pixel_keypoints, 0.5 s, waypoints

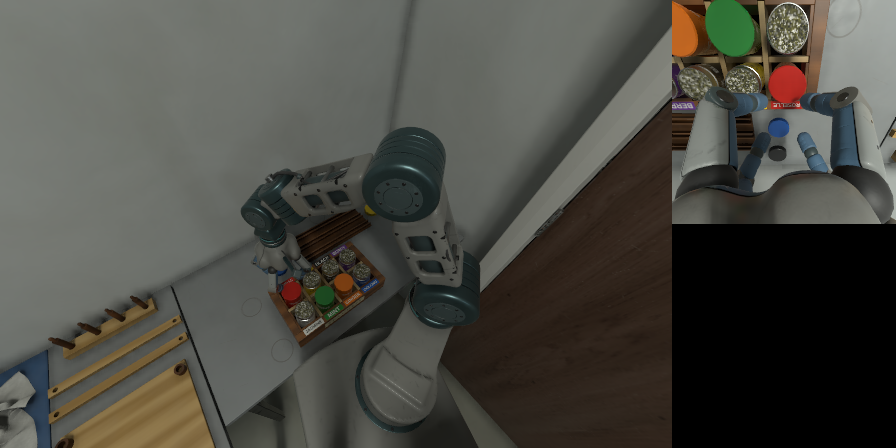R -143 133 715, -1 64 77, -99 -12 9, 64, tips 0 -42 157, 42 0 157, 0 41 157, -42 0 157. Base. Camera 757, 0 -64 -77

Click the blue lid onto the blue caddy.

R433514634455552618426545618t500500500i501500500m500500500r500500500 B500500500
